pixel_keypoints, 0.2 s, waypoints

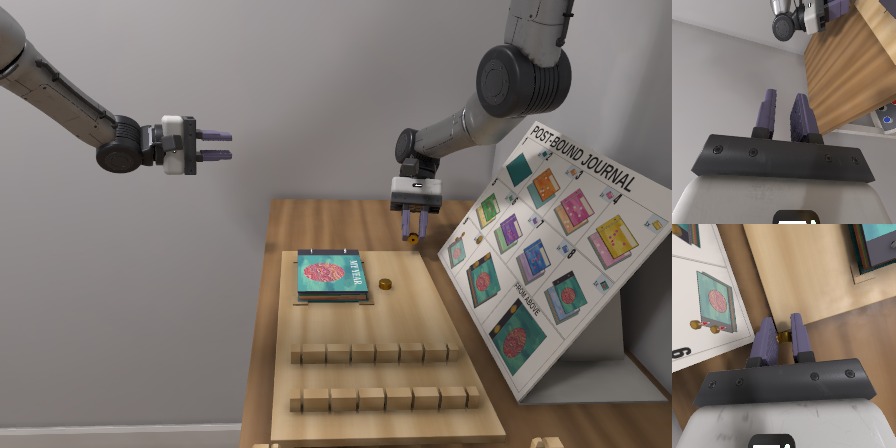R 147 18 1041, -9 95 -29, -99 -7 8, 19. L -199 -139 979, 94 -4 33, -6 96 28, 21. Base. Camera 452, 3 -93 -38

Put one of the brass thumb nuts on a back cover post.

R575417468578510487567509485 L317381500 B500500500
